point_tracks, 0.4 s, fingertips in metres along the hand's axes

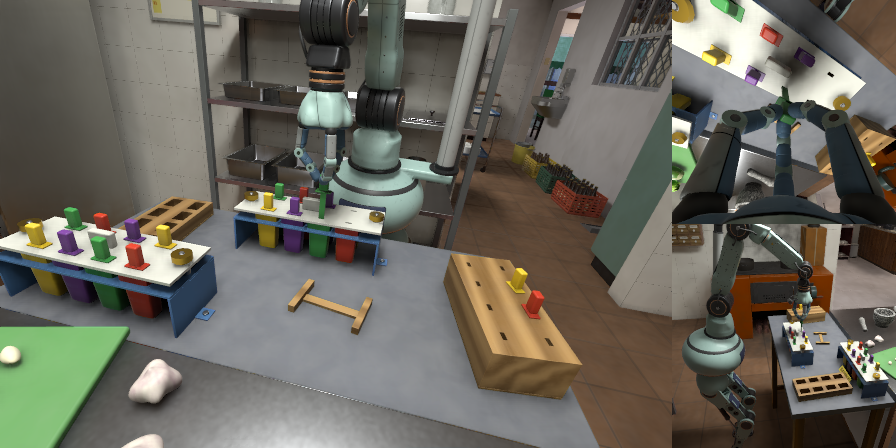R -25 -91 614, -6 89 45, 97 15 -17, 8, tips 0 -10 145, 12 7 146, -10 6 146. Base. Camera 383, 8 -89 -45
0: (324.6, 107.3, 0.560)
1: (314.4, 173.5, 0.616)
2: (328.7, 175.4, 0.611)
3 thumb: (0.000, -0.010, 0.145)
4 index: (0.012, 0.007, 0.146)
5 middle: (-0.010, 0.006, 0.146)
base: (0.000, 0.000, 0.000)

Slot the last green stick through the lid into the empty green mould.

0: (322.9, 123.3, 0.570)
1: (315.0, 187.0, 0.627)
2: (325.1, 188.4, 0.623)
3 thumb: (0.000, -0.001, 0.141)
4 index: (-0.005, 0.001, 0.137)
5 middle: (0.009, -0.001, 0.135)
